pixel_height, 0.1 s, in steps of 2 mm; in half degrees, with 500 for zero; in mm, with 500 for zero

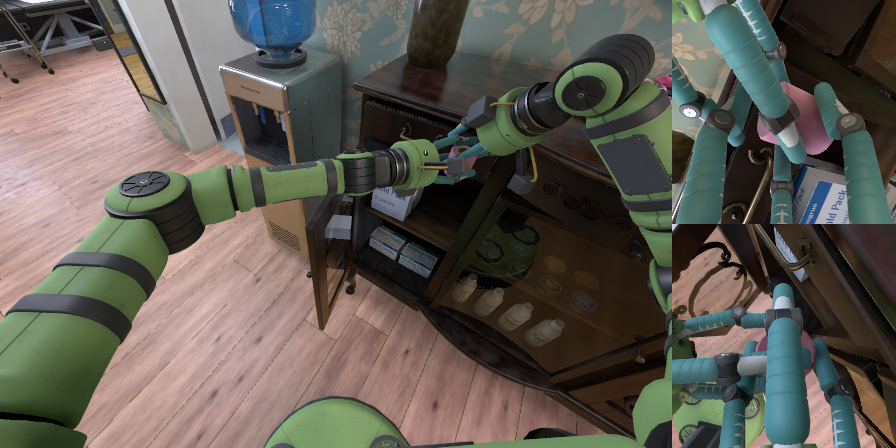R 237 292 440, -22 79 58, 68 -30 67, 54. L 242 297 428, 92 12 37, 27 50 -83, 54. Camera 1303, 0 76 66, 100 0 0

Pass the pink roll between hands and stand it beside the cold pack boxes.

R458150505500500500496 L462156503500500500510
